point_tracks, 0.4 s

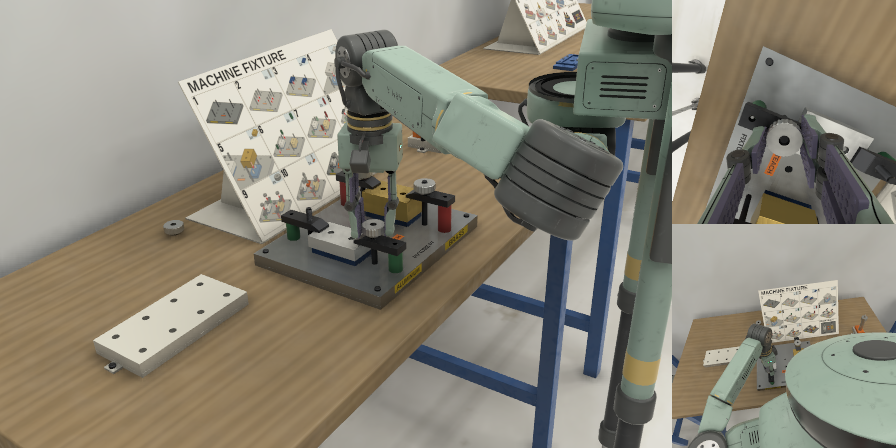R 56 -3 1075, 6 89 45, -97 -6 24, 34. Base. Camera 581, -6 -89 -45
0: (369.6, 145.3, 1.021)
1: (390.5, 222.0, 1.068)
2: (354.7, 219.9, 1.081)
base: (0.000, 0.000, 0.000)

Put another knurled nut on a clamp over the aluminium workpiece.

0: (369.7, 145.3, 1.020)
1: (381.3, 227.4, 1.054)
2: (363.9, 214.6, 1.095)
